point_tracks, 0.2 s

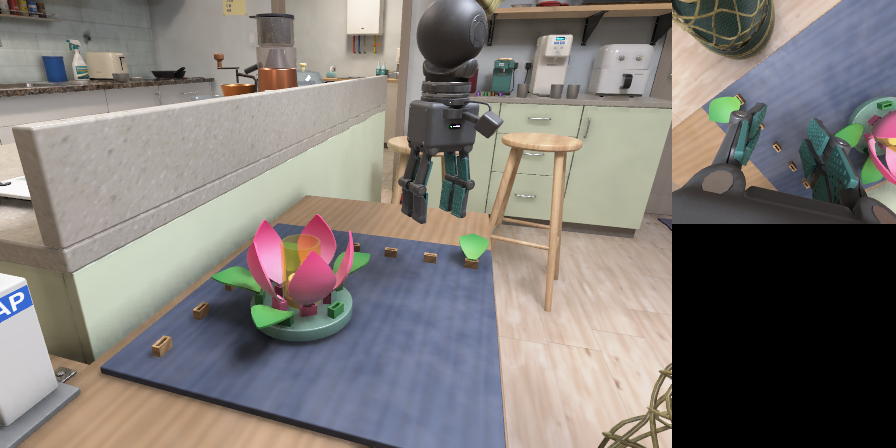R 145 -28 610, -1 93 36, -93 13 -35, 55. Base. Camera 331, 1 -93 -37
0: (441.5, 120.7, 0.567)
1: (454.0, 201.0, 0.624)
2: (411.1, 206.7, 0.597)
base: (0.000, 0.000, 0.000)

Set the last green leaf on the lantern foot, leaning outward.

0: (465.6, 126.4, 0.609)
1: (479.9, 203.9, 0.653)
2: (432.3, 203.4, 0.654)
